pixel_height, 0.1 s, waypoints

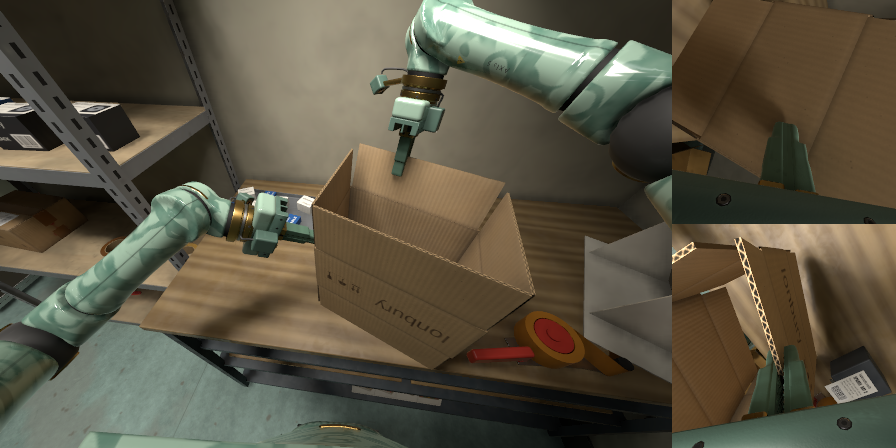R 124 235 389, -11 98 -19, 51 22 83, 3. L -41 325 288, 87 47 17, 47 -88 8, 0. Base. Head 3 45. Camera 577, 0 71 71, 100 0 0

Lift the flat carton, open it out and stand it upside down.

R399167343502515499497 L338237253500489499500 B500500500 E498500
